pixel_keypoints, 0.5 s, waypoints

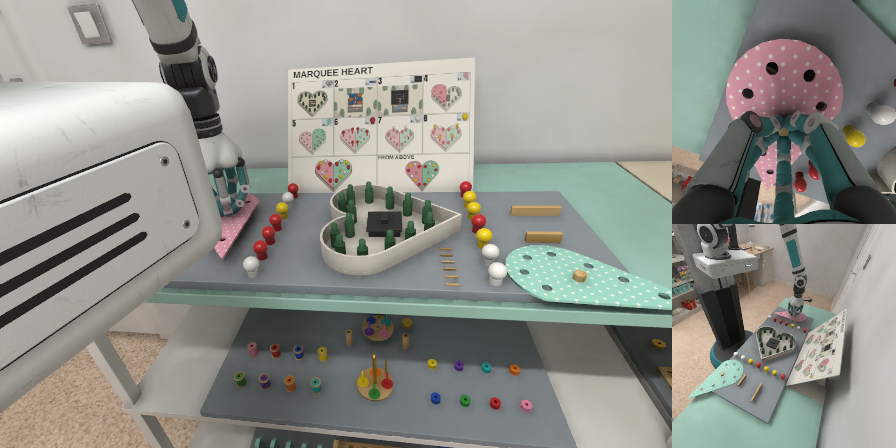R -218 -33 702, 8 85 52, 86 21 -47, 11, tips 0 -13 146, 12 -4 146, 8 11 146, -8 11 146, -13 -4 146. Base. Camera 1179, -8 -85 -52

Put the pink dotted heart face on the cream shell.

R409349413417447413427446430t500508496i490503494m494491494r506492494l511503494 B500500500
